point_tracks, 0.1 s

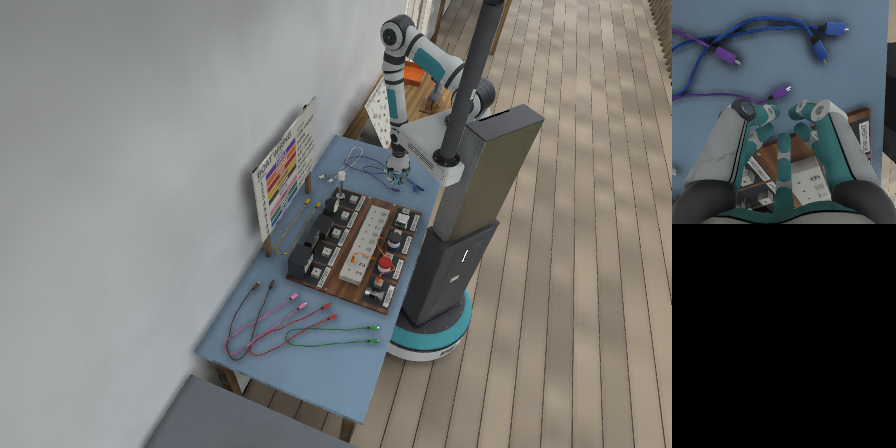R 281 -206 1927, 5 67 74, -13 74 -66, 27, tips 0 -22 147, 21 -6 147, 13 17 147, -13 18 146, -20 -7 147. Base. Camera 2196, 4 -65 -76
0: (397.4, 158.1, 1.838)
1: (395.9, 175.0, 1.943)
2: (395.5, 181.9, 1.911)
3: (0.000, -0.022, 0.147)
4: (0.021, -0.006, 0.147)
5: (0.013, 0.017, 0.147)
6: (-0.013, 0.018, 0.146)
7: (-0.020, -0.007, 0.147)
base: (0.000, 0.000, 0.000)

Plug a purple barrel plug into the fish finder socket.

0: (393.8, 156.1, 1.853)
1: (394.5, 174.7, 1.951)
2: (392.7, 180.8, 1.918)
5: (0.013, 0.018, 0.147)
6: (-0.013, 0.018, 0.147)
